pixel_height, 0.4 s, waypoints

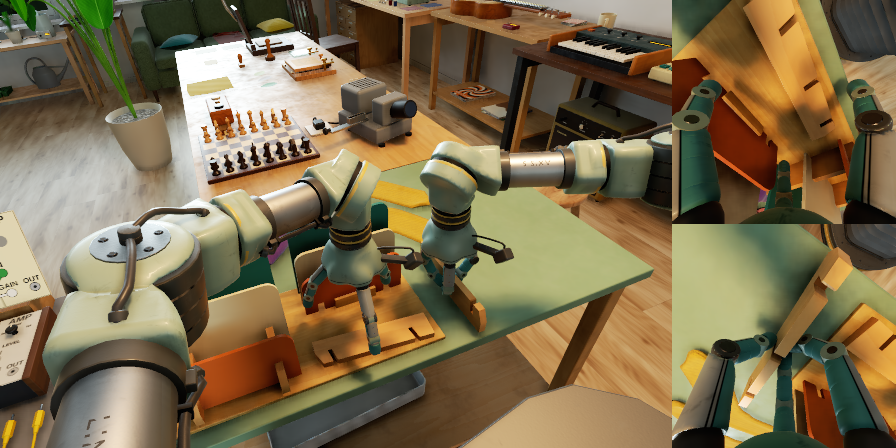R 161 541 503, 6 100 2, -94 6 -34, 8, tips 0 -18 146, 8 5 144, -8 5 144. L -7 510 432, 0 100 0, 31 0 -95, 142, tips 0 82 147, 71 -41 146, -71 -41 147. Base. Camera 574, -5 61 79, 100 8 0

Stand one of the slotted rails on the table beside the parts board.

R446284027500500500492t500513494i501492498m499492498 L364309064500504500477t500485500i485509500m514508500
